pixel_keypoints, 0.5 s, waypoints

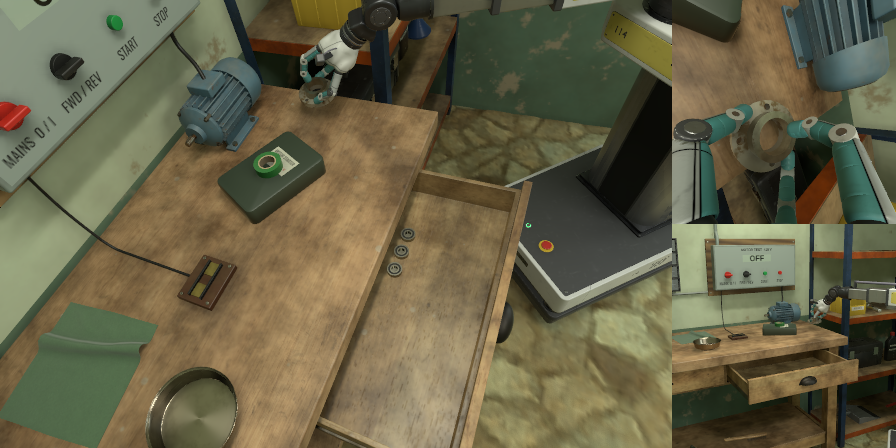R -57 -345 1042, -59 40 71, -31 -91 26, 50, tips 0 -48 147, 11 6 140, -30 24 146. Camera 882, -15 -57 -81

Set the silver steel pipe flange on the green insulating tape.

R503221477477289481470260478t500524495i500500500m513473492
